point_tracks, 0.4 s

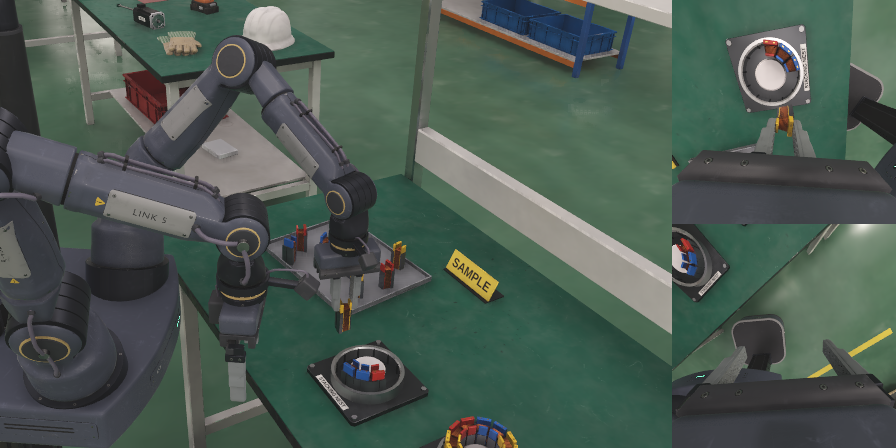R -128 195 1058, -4 86 51, -5 51 -86, 110. L 16 143 1382, -4 86 51, -96 11 -27, 23. Base. Camera 980, 4 -86 -51
0: (242.5, 292.5, 0.997)
1: (250.9, 332.4, 1.114)
2: (236.6, 394.1, 1.002)
10: (346.8, 246.0, 1.321)
11: (332.4, 302.5, 1.376)
12: (354.6, 299.3, 1.388)
base: (0.000, 0.000, 0.000)

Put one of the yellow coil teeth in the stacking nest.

0: (242.6, 293.1, 0.996)
1: (250.9, 332.8, 1.114)
2: (236.5, 394.7, 1.002)
10: (348.0, 270.1, 1.277)
11: (339.2, 326.4, 1.336)
12: (349.9, 324.8, 1.341)
